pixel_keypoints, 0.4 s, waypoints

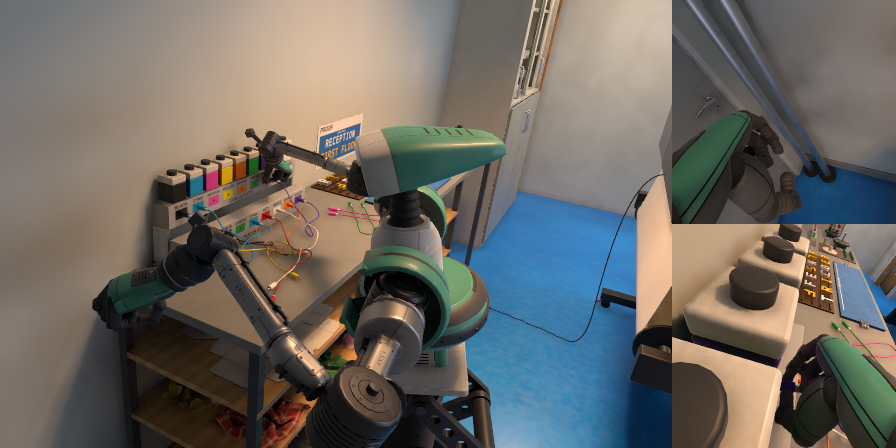R -231 -142 1872, -37 76 54, 58 -27 77, 0, tips 14 37 105, 18 58 107, 6 46 62, -10 43 55, -22 42 50. L -347 167 891, -31 80 51, 93 14 34, 13, tips 17 -27 107, 17 -67 108, 6 -44 74, -10 -40 66, -21 -39 60. Base. Camera 756, 9 -92 -39

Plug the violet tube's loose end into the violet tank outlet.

R446396501432440497437437502t508525483i506476481m500500499r499500499l500501499 L299566502302649503279646501t500500500i500500500m500500500r500500499l501500499 B501500501
